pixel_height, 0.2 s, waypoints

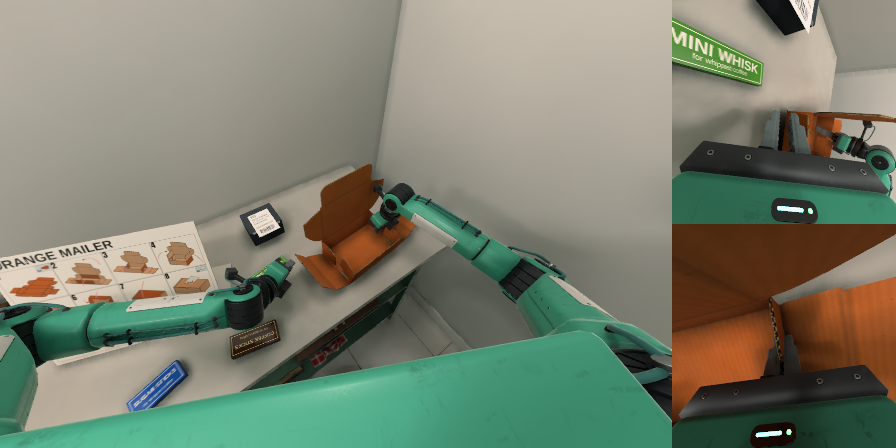R 158 655 549, -15 96 22, 81 -1 59, 2. L -140 584 346, 24 56 79, 52 -77 38, 13. Base. Head -9 49. Camera 672, 0 75 66, 100 0 0

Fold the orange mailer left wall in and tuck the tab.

R376230007499499499498 L290266086500499500500 B500500500
